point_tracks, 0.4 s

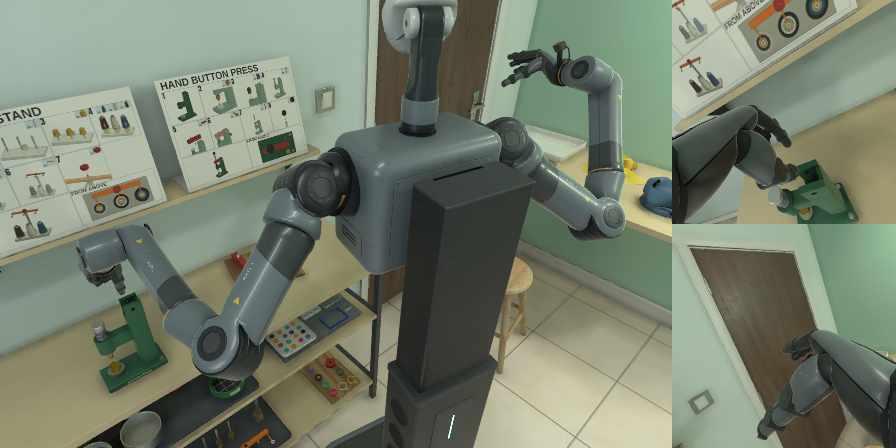R 477 -419 1203, -76 9 64, 39 -72 57, 96, tips 17 -13 122, 29 106 123, 6 107 125, -18 107 121. L -523 143 1041, 1 74 67, 76 42 -49, 15, tips 17 -25 124, 25 -68 125, 6 -44 75, -13 -40 67. Base. Camera 946, -1 -84 -54
0: (556.7, 55.3, 1.126)
1: (505.4, 81.5, 1.170)
2: (512.6, 59.3, 1.236)
3: (0.017, -0.013, 0.122)
4: (0.029, 0.106, 0.123)
5: (0.006, 0.107, 0.125)
6: (-0.018, 0.107, 0.121)
10: (94.9, 247.4, 0.961)
11: (118.0, 286.8, 1.032)
12: (110.4, 279.6, 1.049)
13: (0.017, -0.025, 0.124)
14: (0.025, -0.068, 0.125)
15: (0.006, -0.044, 0.075)
16: (-0.013, -0.040, 0.067)
base: (0.000, 0.000, 0.000)

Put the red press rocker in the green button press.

0: (556.7, 55.3, 1.126)
1: (505.5, 81.5, 1.170)
2: (512.6, 59.2, 1.236)
10: (136.9, 240.7, 1.035)
11: (149.7, 278.4, 1.107)
12: (145.6, 269.1, 1.127)
